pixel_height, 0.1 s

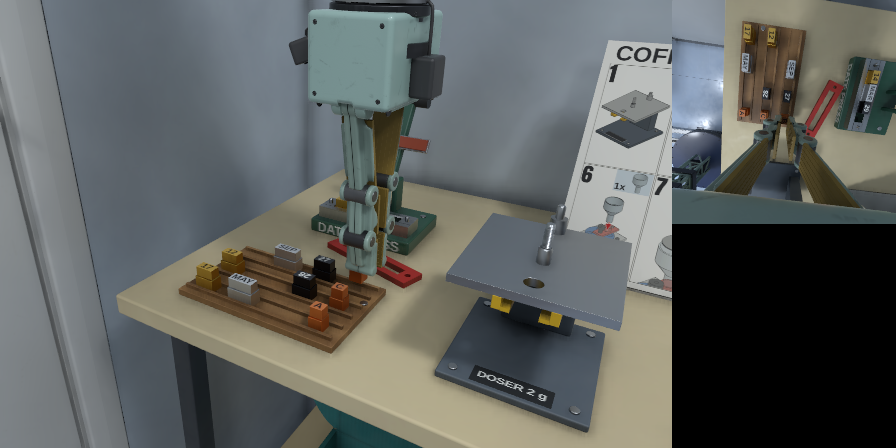R 39 261 501, 0 100 0, 50 0 87, 11. Camera 324, 1 42 91, 100 -2 0

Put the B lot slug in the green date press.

R372217093500500500489
